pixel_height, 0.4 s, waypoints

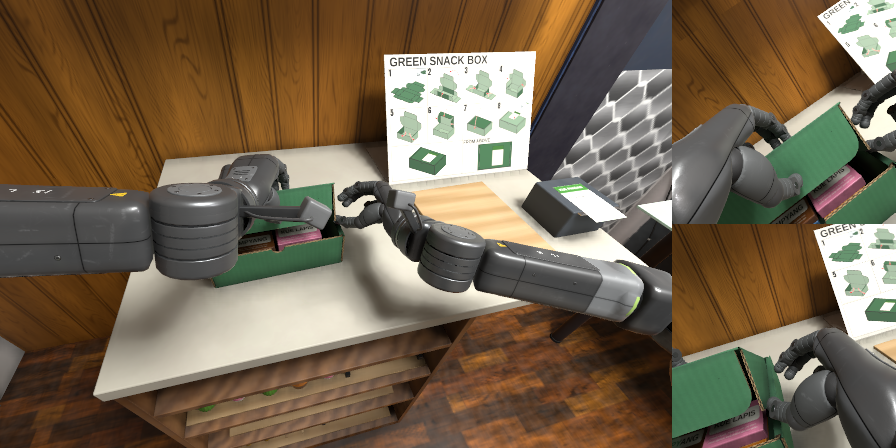R 28 354 412, -77 54 35, 27 -23 94, 29, tips 15 25 124, 24 69 125, 6 69 125, -10 40 66, -22 39 59. L -80 306 369, 12 87 47, 4 47 -88, 37, tips 16 -24 124, 24 -77 126, 6 -75 125, -10 -42 62, -21 -40 55. Base. Head -14 34. Camera 447, 3 69 72, 100 -4 0

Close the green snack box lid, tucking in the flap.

R343211087499500499515t484485499i500500500m500500500r500500500l500500500 L276186158471500491485t500495499i500505500m500506500r500501499l500500499 B500500500
